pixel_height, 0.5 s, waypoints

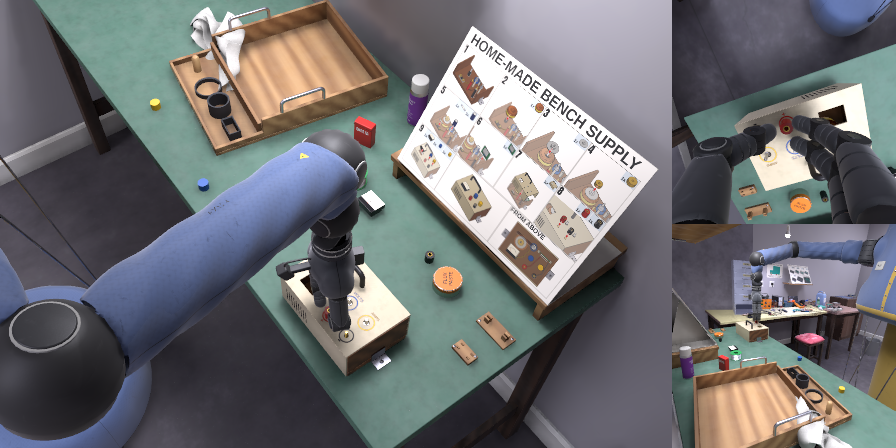R -9 1045 600, -1 100 0, -23 0 97, 18, tips 0 -21 177, 15 19 178, -15 19 178. Base. Camera 1159, 0 80 59, 100 0 0

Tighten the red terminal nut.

R332305114500388500500t500500500i500500500m500501500 B500500500
